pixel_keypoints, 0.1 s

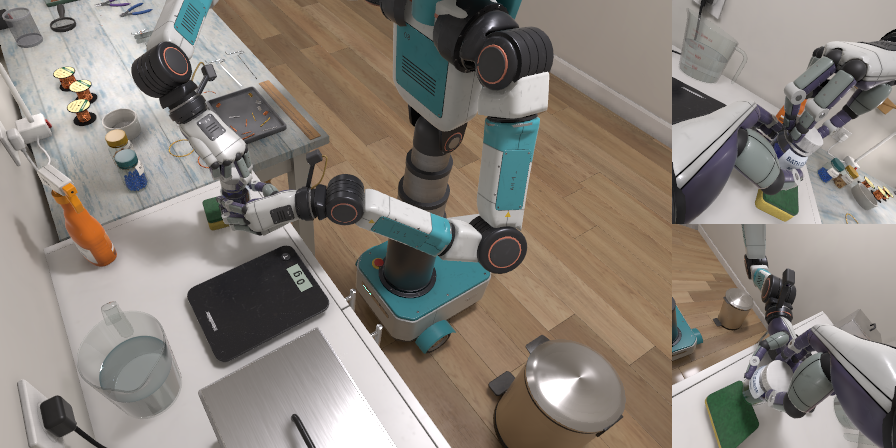R -191 -88 910, -1 64 76, 81 45 -37, 39, tips 15 17 122, 25 71 123, 6 70 122, -8 28 65, -16 31 56. L -196 -56 945, -74 -31 60, 65 -57 50, 48, tips 14 -14 123, 22 -76 123, 4 -77 123, -13 -78 120, -28 -73 108. Camera 782, 0 -65 -76

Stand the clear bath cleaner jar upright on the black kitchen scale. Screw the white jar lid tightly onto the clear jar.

R387353502393419502403440500t504534489i497480495m500485494r500501499l501500501 L439483499408444495388467503t503466489i500519497m500513497r500507499
